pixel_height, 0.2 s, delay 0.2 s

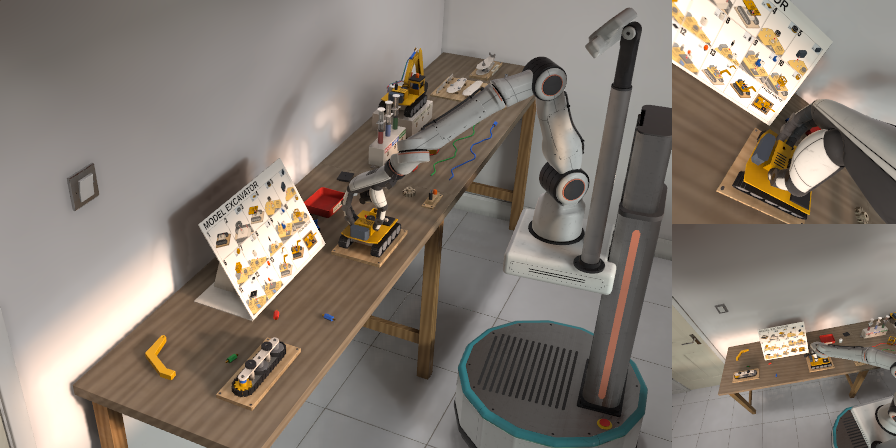R 84 1346 2184, 0 100 0, -88 0 47, 50, tips 21 30 176, 34 102 178, 9 102 177, -14 61 79, -31 60 72. Base. Camera 1447, 0 53 85, 100 0 0

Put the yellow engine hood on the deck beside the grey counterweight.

R364221100500500500513t500494500i500507500m500506500r500500505l500500504 B500500500
